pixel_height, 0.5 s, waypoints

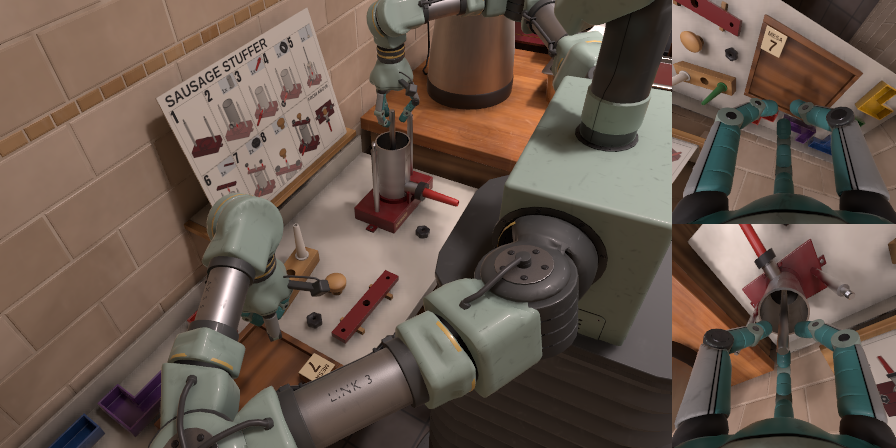R 68 653 1066, -1 100 4, -99 -1 11, 32, tips 0 -24 147, 20 11 146, -22 12 146. L -172 664 506, -7 99 13, 34 15 -93, 17, tips 0 17 146, 14 -9 146, -14 -8 146. Base. Camera 921, -7 68 73, 100 10 0

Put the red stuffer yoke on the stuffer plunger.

R390103302500500500502t500499500i502501500m500500500 L268320257500500500499t500499500i500500500m500500500 B500500500
